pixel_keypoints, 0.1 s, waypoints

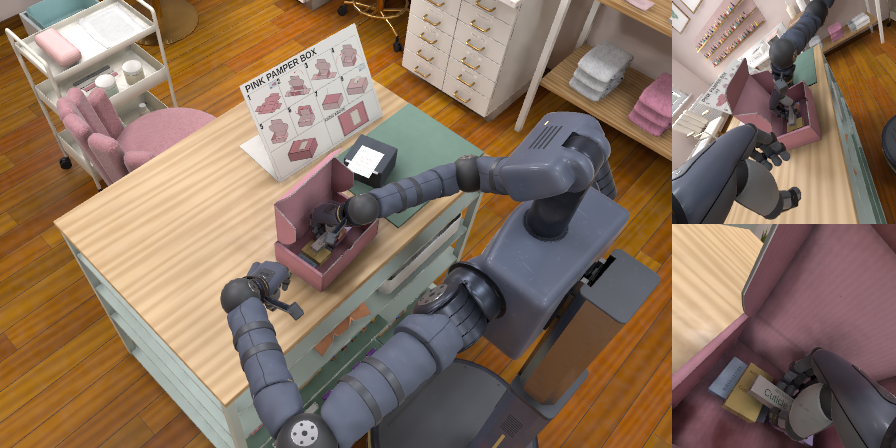R -31 34 1635, -3 59 81, -77 -52 35, 19, tips 15 27 124, 21 60 125, 4 61 125, -12 60 122, -27 58 110. L -127 157 1365, 0 52 86, -33 81 -49, 37, tips 15 -21 124, 21 -73 125, 4 -73 125, -12 -73 121, -27 -75 109. Base. Camera 2233, 3 -59 -81

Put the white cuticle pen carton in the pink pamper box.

R488476500494525499481510500t500496500i500504500m500504500r500504500l500504500 L437568500436624499447587501t500500500m500500500r500500500l499500500 B500500500
